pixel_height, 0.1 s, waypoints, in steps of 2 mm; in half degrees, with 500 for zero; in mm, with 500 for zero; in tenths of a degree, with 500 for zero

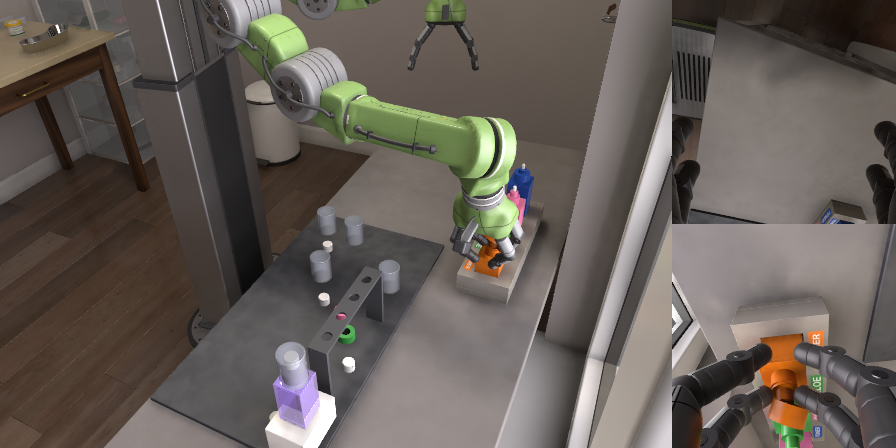R 214 611 730, 19 94 28, -83 0 56, 15, tips 18 -16 146, 18 15 147, -18 15 147, -18 -16 147. L 222 508 1305, -3 99 -17, 98 0 -17, 126, tips 18 74 147, 18 -74 147, -18 -74 147, -18 74 147. Base. Camera 1453, -4 59 80, 100 6 0

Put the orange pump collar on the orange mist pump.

R487250421499500501501t500500500i500500500m500499500r500501500 L442063472500501500500 B500500500
